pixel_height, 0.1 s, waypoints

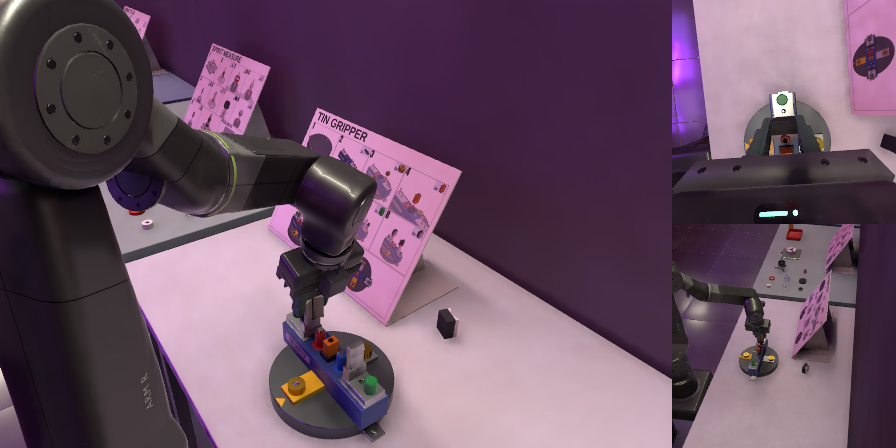R -38 486 582, -19 94 27, 82 0 58, 32. Base. Camera 613, 0 51 86, 100 0 0

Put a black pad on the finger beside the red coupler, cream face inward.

R309304122501500500514 B500499500
